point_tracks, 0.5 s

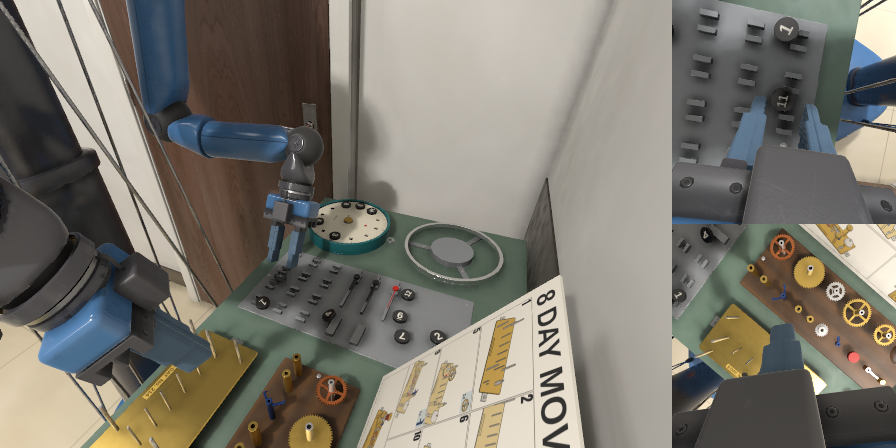R -142 127 331, 43 62 66, 43 50 -75, 0. L -106 69 672, -20 97 12, -91 -23 35, 34. Base. Camera 477, -2 -83 -56
0: (77.6, 292.4, 0.252)
1: (189.6, 344.4, 0.338)
2: (191.7, 360.4, 0.323)
10: (293.2, 198.4, 0.658)
11: (270.8, 254.0, 0.681)
12: (293.7, 261.1, 0.662)
base: (0.000, 0.000, 0.000)

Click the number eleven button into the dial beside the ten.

0: (77.9, 292.7, 0.252)
1: (189.8, 344.5, 0.338)
2: (191.9, 360.6, 0.323)
10: (290.8, 211.5, 0.660)
11: (269.0, 266.2, 0.685)
12: (291.7, 273.7, 0.666)
